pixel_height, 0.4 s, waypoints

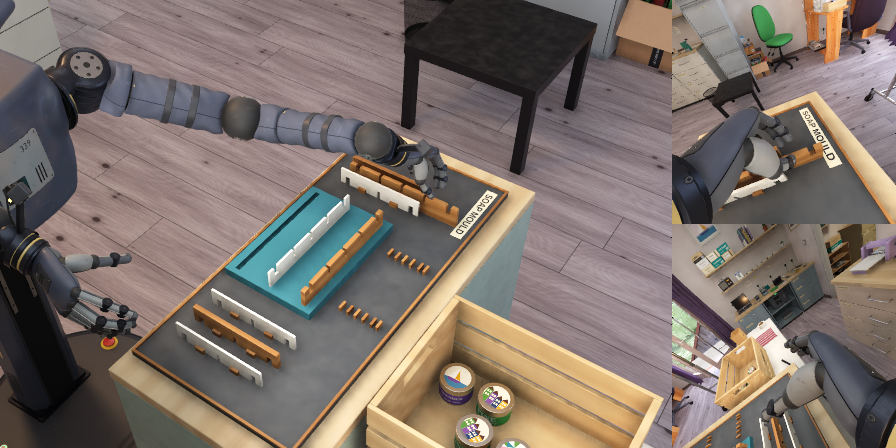R -329 948 828, 88 41 23, 22 6 -97, 96, tips 15 -12 123, 21 106 124, 4 106 125, -13 107 122, -28 104 102. L 196 1183 1305, 34 93 -16, -56 6 -83, 20, tips 15 -30 124, 24 -64 126, 7 -65 126, -10 -40 66, -21 -39 59. Camera 1273, -1 70 71, 100 1 0

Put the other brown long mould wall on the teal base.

R125286325 L433197061500500499501t500500500m500500500r500500500l500500500
